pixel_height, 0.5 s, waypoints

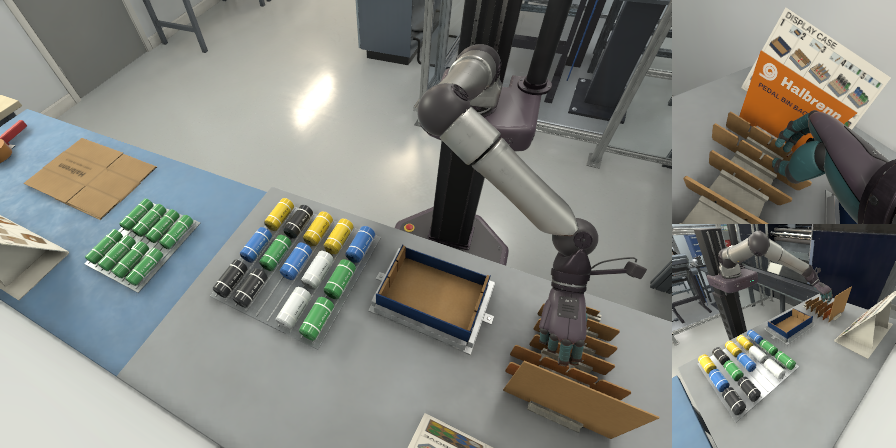R 380 851 312, 12 97 -21, -39 -15 -91, 16, tips 15 31 125, 24 62 125, 6 63 126, -10 40 66, -22 39 59. Base. Camera 955, -8 78 62, 99 11 0

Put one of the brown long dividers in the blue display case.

R589367084526511512499t500501499i500500501m500500500r499500501l500500500 B500500500
